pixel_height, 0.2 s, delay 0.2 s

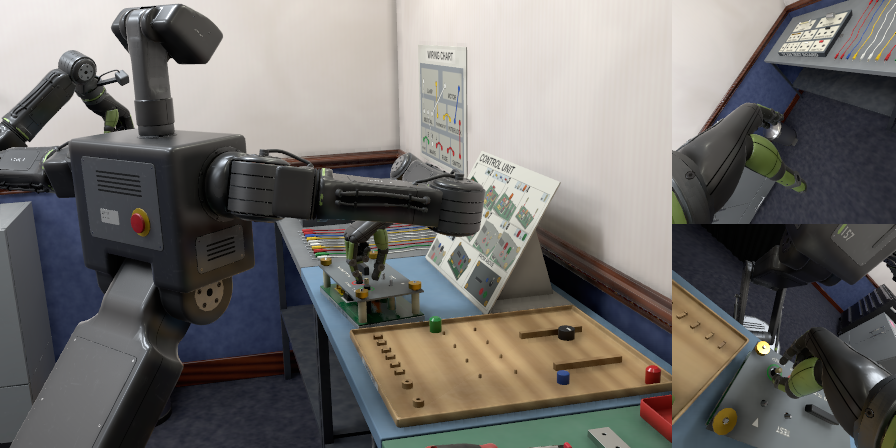R 40 483 1465, -1 100 -6, -95 -3 -31, 9, tips 15 30 124, 15 64 125, 7 44 70, -10 41 64, -22 40 57. L -535 258 1851, 0 100 -1, -31 -1 -95, 96, tips 15 12 123, 21 -106 124, 4 -106 125, -13 -107 122, -28 -104 102. Base. Camera 579, -1 25 97, 100 5 0

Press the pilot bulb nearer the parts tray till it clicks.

R366261122491500520499t500500500i500500500m499500503r500500502l501500502 L119146321 B500500500
